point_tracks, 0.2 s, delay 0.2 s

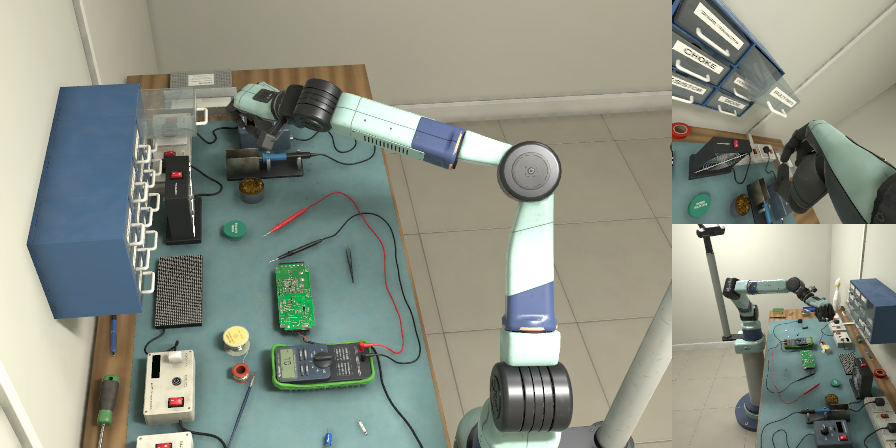R -180 -191 1616, -26 39 89, -77 -64 5, 0, tips 18 36 105, 19 53 109, 7 45 64, -11 43 56, -22 41 52. Camera 1372, 2 -70 -72
0: (254.3, 94.8, 1.510)
1: (247.8, 129.8, 1.616)
2: (240.1, 123.4, 1.617)
3: (0.018, 0.036, 0.105)
4: (0.019, 0.053, 0.109)
5: (0.007, 0.045, 0.064)
6: (-0.011, 0.043, 0.056)
7: (-0.022, 0.041, 0.052)

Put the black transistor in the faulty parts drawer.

0: (243.8, 48.4, 1.440)
1: (234.9, 84.0, 1.548)
2: (226.5, 77.5, 1.547)
3: (0.018, 0.040, 0.104)
4: (0.020, 0.049, 0.107)
6: (-0.010, 0.043, 0.056)
7: (-0.021, 0.041, 0.052)
